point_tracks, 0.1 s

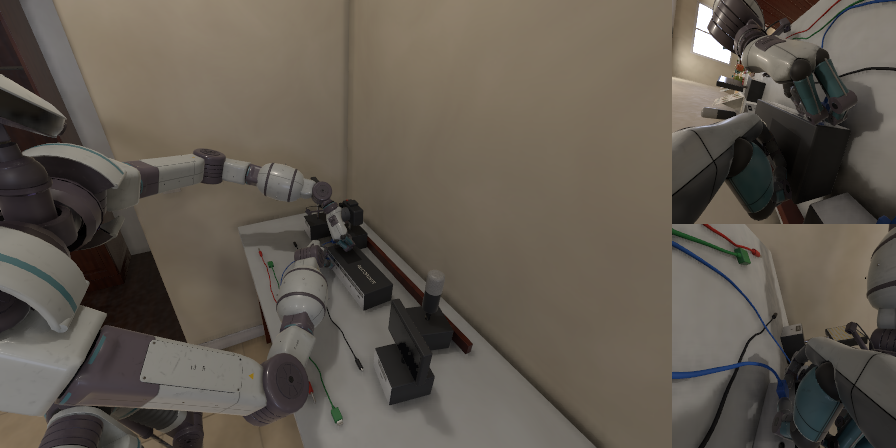R -26 147 1251, 58 38 72, -44 -60 67, 7, tips 25 38 132, 29 74 135, 8 56 79. L 65 90 1257, 58 61 53, -11 -59 80, 0, tips 24 -50 130, 28 -65 132, 9 -56 81. Base. Camera 805, -1 -86 -51
0: (310.3, 249.0, 1.164)
1: (330.1, 260.5, 1.242)
2: (327.4, 256.1, 1.260)
3: (0.025, 0.038, 0.132)
4: (0.029, 0.074, 0.135)
5: (0.008, 0.056, 0.079)
10: (333.9, 227.2, 1.193)
11: (350.3, 243.1, 1.265)
12: (351.0, 246.2, 1.249)
13: (0.024, -0.050, 0.130)
14: (0.028, -0.065, 0.132)
15: (0.009, -0.056, 0.081)
base: (0.000, 0.000, 0.000)

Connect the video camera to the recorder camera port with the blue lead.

0: (310.7, 249.2, 1.165)
1: (330.4, 260.7, 1.243)
2: (327.5, 256.1, 1.261)
3: (0.025, 0.037, 0.132)
4: (0.029, 0.075, 0.135)
5: (0.009, 0.056, 0.078)
10: (334.3, 228.5, 1.198)
11: (350.5, 244.2, 1.270)
12: (351.3, 247.4, 1.254)
13: (0.025, -0.053, 0.129)
14: (0.029, -0.063, 0.132)
15: (0.009, -0.056, 0.078)
base: (0.000, 0.000, -0.001)
